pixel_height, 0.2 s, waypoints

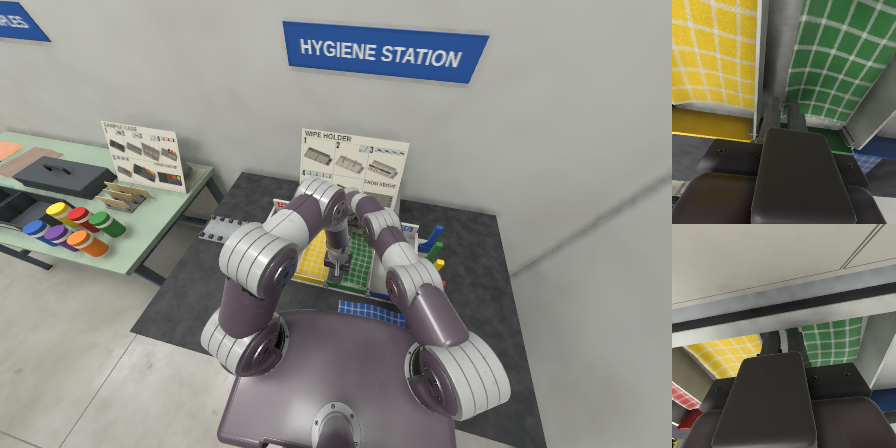R 49 830 551, 0 100 0, 97 0 -23, 14. L 8 828 358, 0 100 -1, 97 0 -24, 14. Base. Camera 865, 0 82 58, 100 0 0

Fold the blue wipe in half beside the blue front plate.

R346226064499500500503 L337267066500500501503 B500499500
